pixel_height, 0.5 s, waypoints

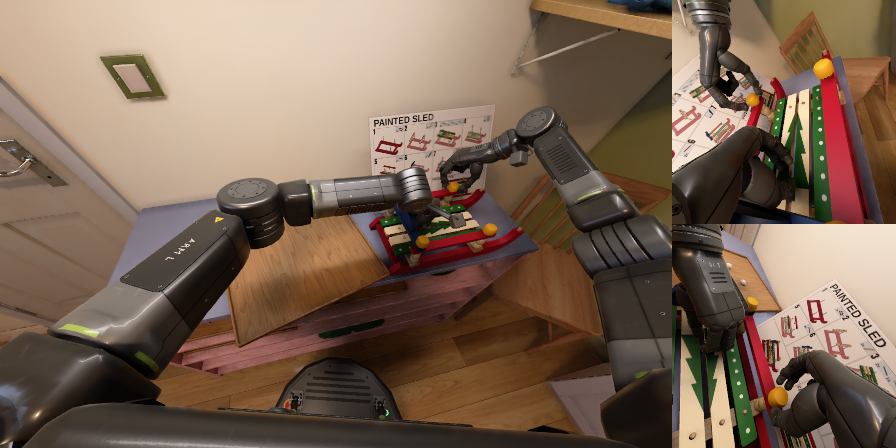R 351 444 514, 0 100 0, -84 0 54, 31, tips 15 24 124, 24 69 125, 6 70 125, -10 40 66, -21 39 60. L 235 502 398, 0 100 0, -72 0 -69, 16, tips 15 -31 124, 24 -62 125, 6 -63 125, -10 -40 66, -21 -39 60. Base. Head 3 49. Camera 580, 0 78 63, 100 0 0

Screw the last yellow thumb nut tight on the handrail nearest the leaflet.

R453183135500542499491t500500500i500490500m500490500r500500500l500500500 L415230062500500500507t502506502i499500501m501501501r500500499l500500499 B500500500
